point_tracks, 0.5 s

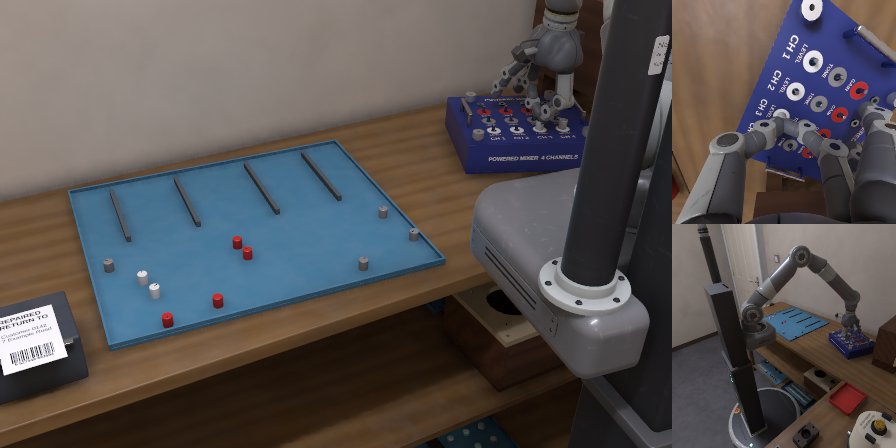R 401 -221 1516, -3 81 59, -48 -53 70, 0, tips 0 -10 174, 30 104 172, 0 6 175, -30 104 172. Base. Camera 1549, 0 -84 -55
0: (552.3, 52.2, 1.445)
1: (543.8, 112.0, 1.509)
2: (536.9, 107.7, 1.523)
3: (0.000, -0.010, 0.174)
4: (0.030, 0.104, 0.172)
5: (0.000, 0.006, 0.175)
6: (-0.030, 0.104, 0.172)
base: (0.000, 0.000, 0.000)

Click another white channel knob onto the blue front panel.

0: (545.0, 43.5, 1.423)
1: (541.3, 107.7, 1.476)
2: (526.0, 98.1, 1.508)
3: (0.000, -0.026, 0.176)
4: (0.030, 0.122, 0.160)
5: (0.000, 0.023, 0.178)
6: (-0.030, 0.124, 0.158)
